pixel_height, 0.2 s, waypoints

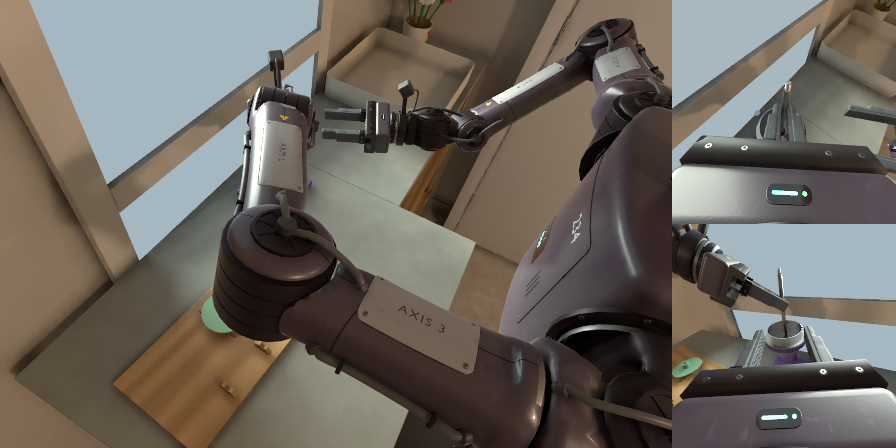R 51 539 704, -99 9 7, 7 0 100, 54. L -52 526 707, -8 58 81, 100 0 10, 7. Base. Camera 757, 9 77 63, 99 -12 0

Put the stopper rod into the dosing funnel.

R329123217500500500500 L278123204500500500493 B500500500
